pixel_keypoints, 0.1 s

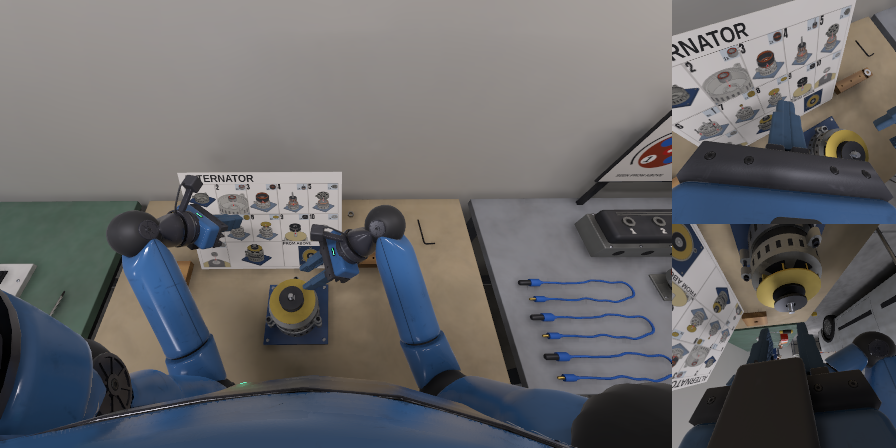R -60 117 680, -68 52 52, 22 82 -53, 34. L -230 -5 693, 42 -9 90, 80 50 -32, 0. Base. Camera 849, 0 -54 -84

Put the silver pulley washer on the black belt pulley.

R526536510487551520488582520 L354503500403499499395491502 B500500500
